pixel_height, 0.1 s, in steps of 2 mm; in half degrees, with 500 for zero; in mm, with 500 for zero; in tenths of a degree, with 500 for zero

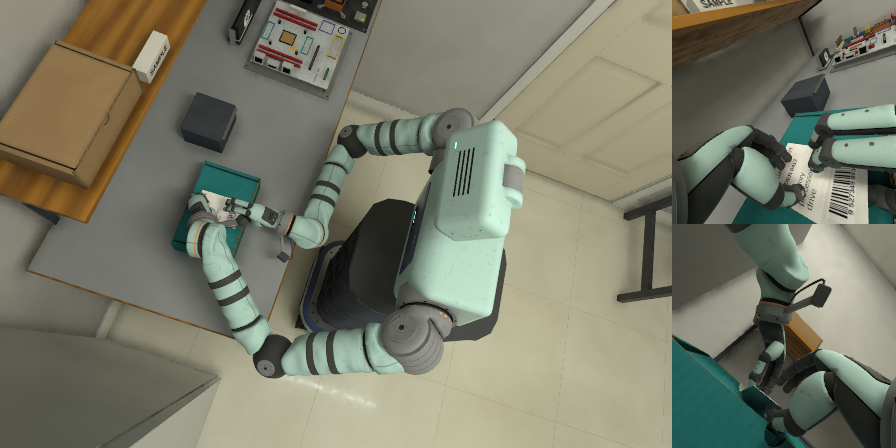R -64 1046 343, -83 51 22, -48 -86 20, 29, tips 12 19 103, 18 60 105, 3 61 105. L -123 1056 350, 16 96 21, 60 7 -79, 30, tips 12 -18 104, 18 -60 105, 3 -60 105. Base. Camera 1961, 18 94 29, 98 -19 0

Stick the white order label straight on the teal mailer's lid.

R232211457500500499512t501489501i500500500m500500500 L208209448500500499499t497499500i500500500m500499501 B500500500
